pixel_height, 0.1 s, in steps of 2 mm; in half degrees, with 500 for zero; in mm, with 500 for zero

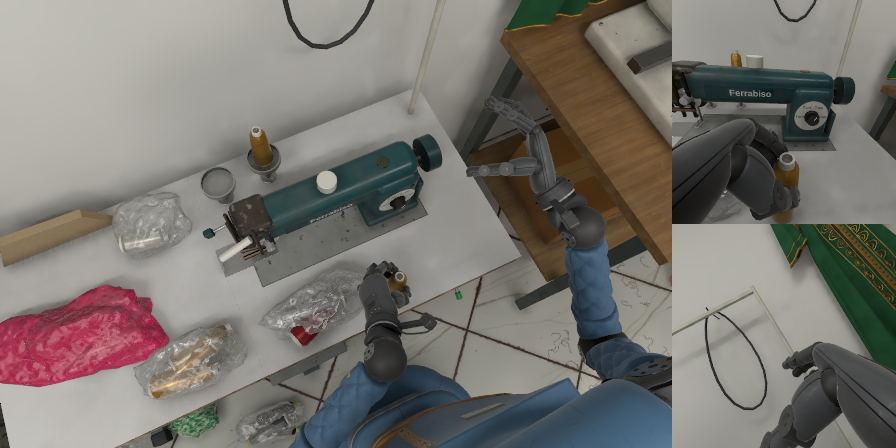R 258 713 417, -94 11 32, 25 -43 87, 96, tips 17 -13 122, 29 106 124, 6 107 125, -18 107 121. L 137 970 230, 51 76 39, 61 0 -80, 29, tips 17 -24 123, 26 -69 124, 6 -70 124, -13 -40 64. Camera 1826, 1 94 34, 100 -1 0

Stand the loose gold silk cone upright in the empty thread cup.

R483137557500500500500 L397279432500500500485t501490498i500505499m500505498r500500497
